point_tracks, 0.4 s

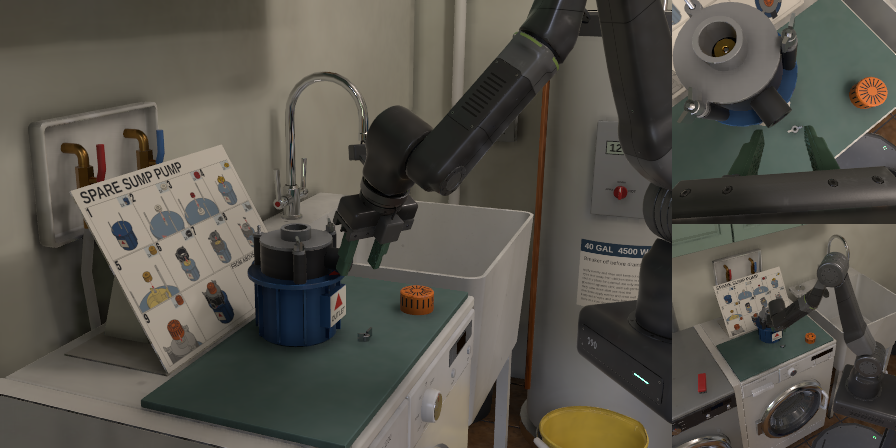R 35 58 1228, -23 76 60, 84 -15 52, 47. Camera 530, -1 -96 -27
0: (379.6, 199.5, 1.156)
1: (339.7, 265.7, 1.211)
2: (376.4, 257.8, 1.245)

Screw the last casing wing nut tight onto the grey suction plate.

0: (410.1, 235.9, 1.194)
1: (366.9, 304.7, 1.224)
2: (388.8, 291.5, 1.278)
